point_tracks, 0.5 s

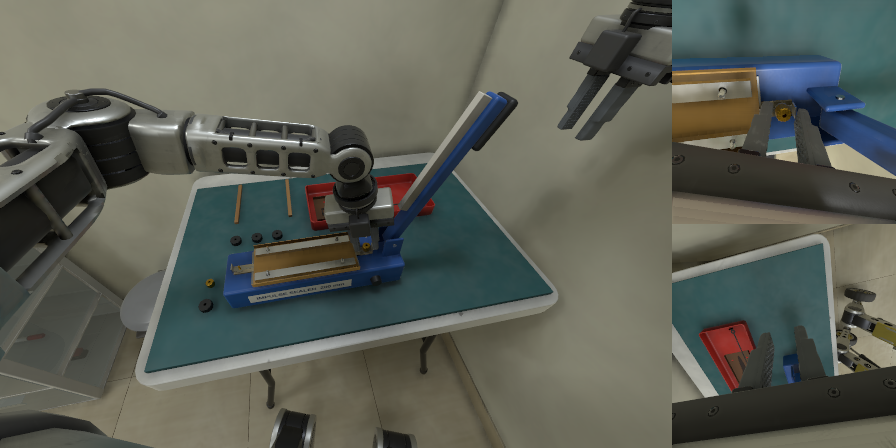R 358 -145 373, 0 68 73, 19 72 -67, 24. L 59 38 501, 20 64 74, 98 -11 -18, 25. Base. Head 9 47. Camera 497, 0 -68 -73
0: (652.4, 22.0, 0.285)
1: (565.8, 118.3, 0.388)
2: (590.5, 131.8, 0.358)
10: (356.4, 199.3, 0.412)
11: (376.3, 241.1, 0.497)
12: (353.7, 243.2, 0.505)
base: (0.000, 0.000, 0.000)
head: (0.159, 0.818)

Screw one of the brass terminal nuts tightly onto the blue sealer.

0: (652.6, 21.9, 0.285)
1: (565.9, 118.2, 0.387)
2: (590.7, 131.8, 0.358)
10: (356.5, 199.6, 0.412)
11: (369.9, 241.9, 0.500)
12: (359.8, 242.8, 0.503)
head: (0.157, 0.816)
